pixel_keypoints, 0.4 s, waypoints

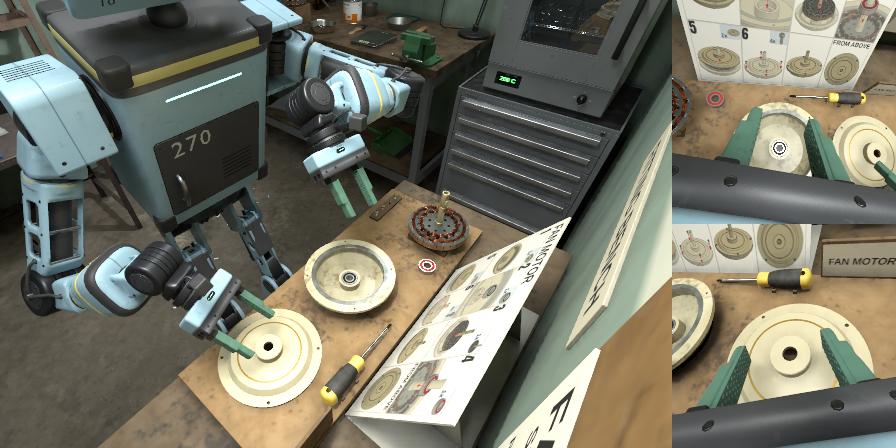R -143 196 666, 79 58 21, -31 67 -68, 73. L 45 -35 689, 45 89 11, -77 44 -46, 45. Base. Camera 694, -2 -72 -69

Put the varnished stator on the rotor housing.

R364606499 L506308434525411426551390429
